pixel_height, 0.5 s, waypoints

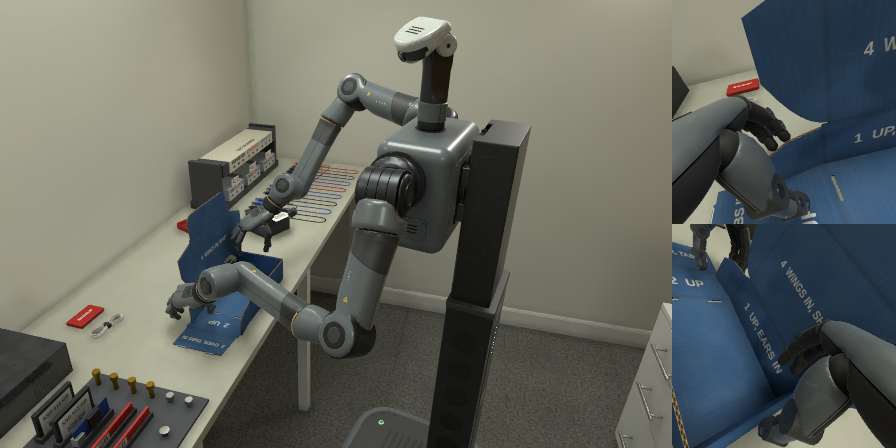R -236 767 1358, -6 100 2, -95 -5 -31, 63, tips 16 7 123, 27 86 124, 6 86 125, -16 86 121. L -355 815 1121, 2 90 44, 99 6 -16, 62, tips 17 -8 123, 27 -86 125, 6 -86 124, -16 -86 121. Base. Camera 865, 1 45 90, 100 -2 0

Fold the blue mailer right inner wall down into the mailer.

R252256080499531489499t501501501i500500500m500500500r500500500 L195307050t499500501i500500500m500500500r500500500 B500500500
